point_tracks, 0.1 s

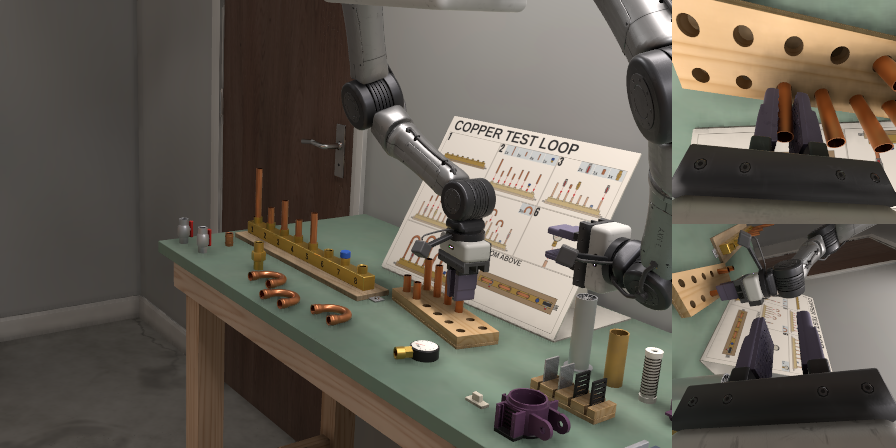R 338 28 1310, -57 -23 79, 4 -97 -26, 27. L 228 123 1592, -4 96 26, -37 -26 89, 14. Base. Camera 586, 5 -96 -26
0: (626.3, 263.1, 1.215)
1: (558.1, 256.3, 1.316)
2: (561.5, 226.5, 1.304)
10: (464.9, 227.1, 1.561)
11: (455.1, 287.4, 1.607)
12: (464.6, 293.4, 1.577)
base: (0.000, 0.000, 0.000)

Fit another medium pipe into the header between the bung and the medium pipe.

10: (465.0, 226.6, 1.561)
11: (457.1, 288.1, 1.601)
12: (462.6, 291.7, 1.583)
